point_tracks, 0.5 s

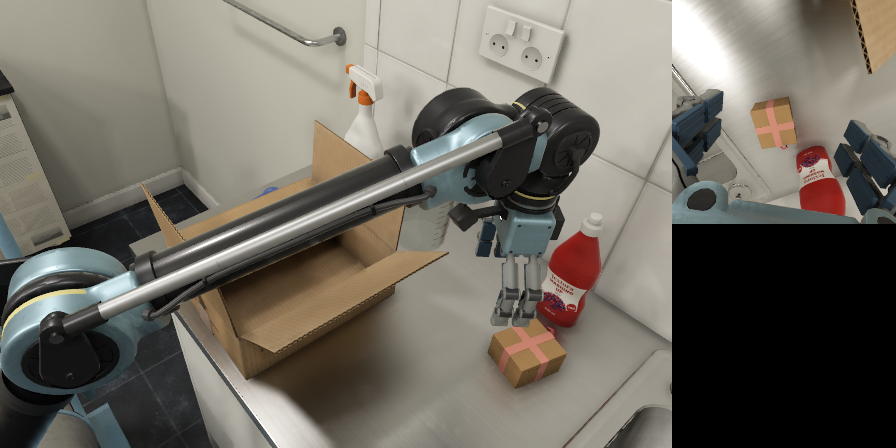R 231 90 753, -2 76 65, 5 -65 76, 120. Camera 733, 1 -75 -66
0: (519.1, 221.5, 0.675)
1: (508.4, 325.4, 0.699)
2: (489.7, 252.2, 0.806)

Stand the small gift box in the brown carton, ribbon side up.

0: (548.0, 262.3, 0.710)
1: (551.0, 358.9, 0.736)
2: (504.4, 286.1, 0.840)
